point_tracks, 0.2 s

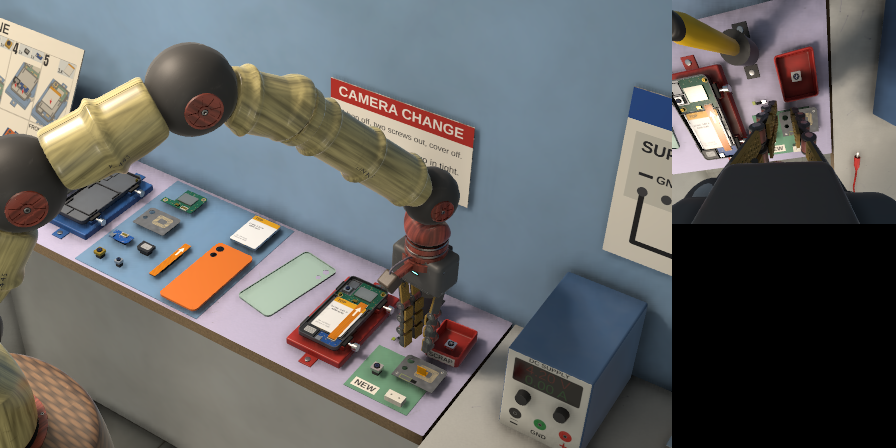R 131 174 1750, -1 77 64, 74 43 -52, 21. Camera 1280, 0 -78 -62
0: (423.1, 277.4, 1.674)
1: (408.6, 328.1, 1.760)
2: (429.1, 340.7, 1.739)

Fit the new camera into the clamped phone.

0: (395.3, 285.1, 1.659)
1: (381.6, 336.9, 1.744)
2: (403.4, 348.3, 1.725)
